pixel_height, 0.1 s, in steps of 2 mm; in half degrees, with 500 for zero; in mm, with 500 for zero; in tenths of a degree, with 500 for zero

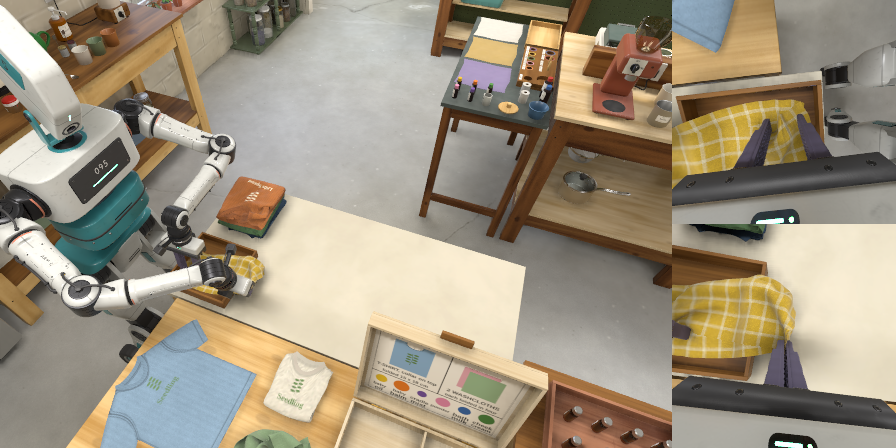R -284 1171 706, 15 93 34, 93 -2 -37, 2. L -483 1196 791, -3 99 -10, -94 0 34, 47. Base. Camera 2018, 0 76 64, 100 0 0

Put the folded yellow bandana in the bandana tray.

R246290424500500500501 L192272411500500500511
